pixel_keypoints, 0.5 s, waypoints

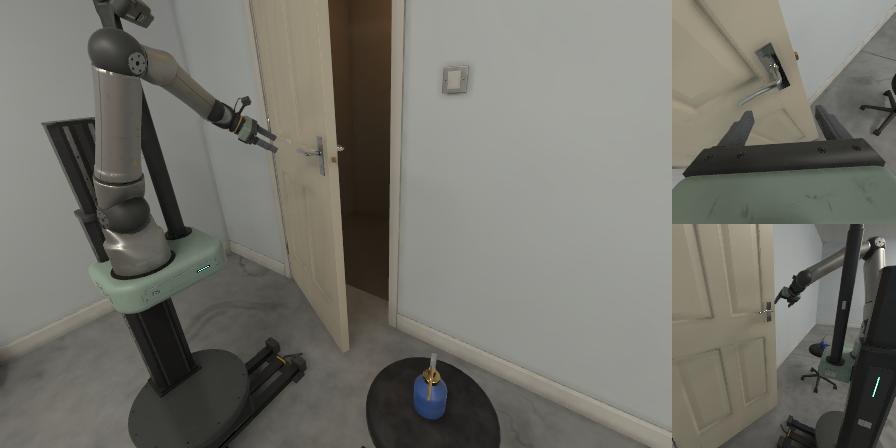R -226 -291 1105, 80 35 49, 19 63 -75, 89. Base. Camera 1269, -6 -90 -42

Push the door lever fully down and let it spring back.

R399340507429356512432375515
